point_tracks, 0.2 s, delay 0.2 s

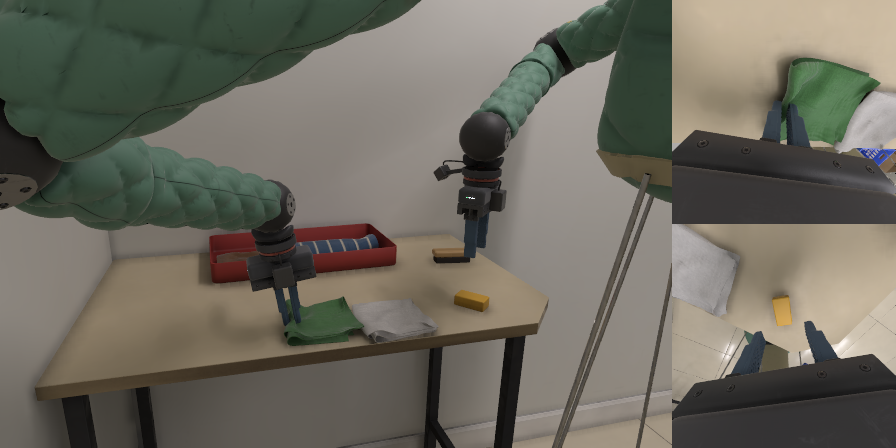R 269 43 906, 0 96 28, 54 -24 81, 56. L -80 166 843, 15 94 31, 96 -21 16, 9. Base. Camera 417, 0 -96 -28
0: (479.5, 183.9, 0.872)
1: (468.2, 250.8, 0.875)
2: (480.1, 239.8, 0.936)
10: (277.5, 253.9, 0.806)
11: (298.1, 313.4, 0.846)
12: (282.2, 317.3, 0.841)
base: (0.000, 0.000, 0.000)

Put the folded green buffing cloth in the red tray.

0: (479.6, 183.8, 0.872)
1: (468.3, 250.7, 0.875)
2: (480.1, 239.7, 0.936)
10: (270.9, 246.9, 0.801)
11: (290.8, 307.4, 0.840)
12: (277.0, 310.7, 0.836)
